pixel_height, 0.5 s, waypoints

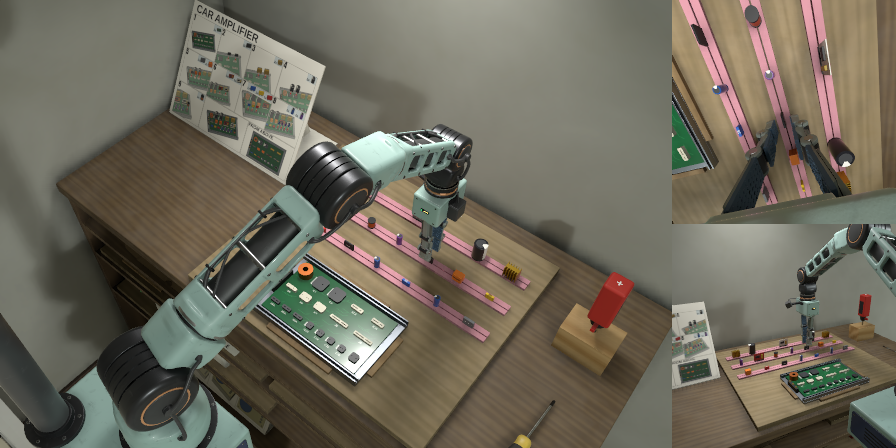R 194 1097 852, 0 100 -1, 64 1 77, 23. Base. Camera 1170, 0 77 64, 100 0 0

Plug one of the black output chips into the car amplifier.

R428253047502500499500 B500500500
